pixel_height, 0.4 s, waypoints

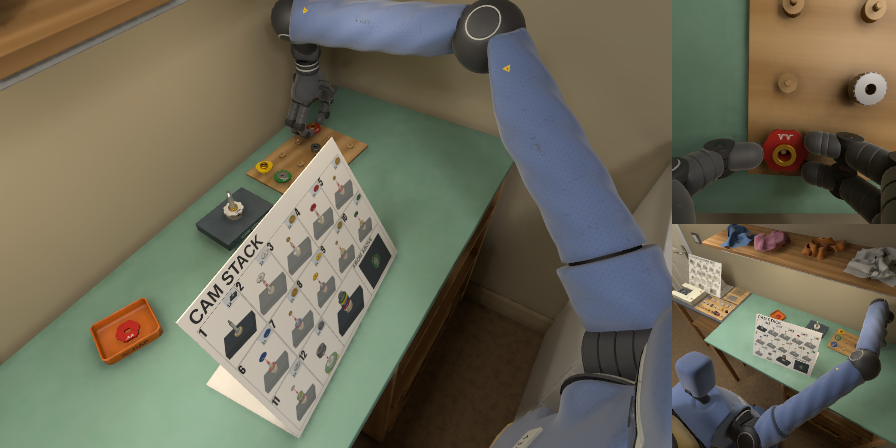R -90 719 998, 0 100 0, -60 0 -80, 35, tips 0 -30 158, 15 27 160, -15 28 160. Base. Camera 738, -3 75 66, 100 3 0

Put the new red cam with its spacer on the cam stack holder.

R310120048500500500485t500506497i500495499m500495499
